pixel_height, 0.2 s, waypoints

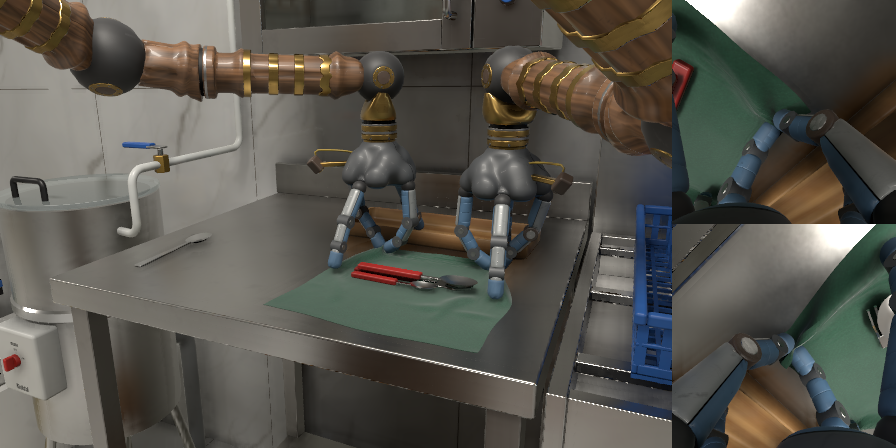R 251 302 841, 0 100 0, -95 0 32, 0, tips 0 1 176, 117 0 177, 0 20 176, -117 0 176. L 70 302 953, 0 100 0, -77 0 63, 0, tips 0 -1 176, 124 0 173, 0 -20 176, -129 0 171. Camera 321, -1 27 96, 100 3 0

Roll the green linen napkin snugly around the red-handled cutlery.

R501255030500500500500t500516488i499500500m500474484r501500501 L376236031500500500500t500485489i495500502m500525485r501500500
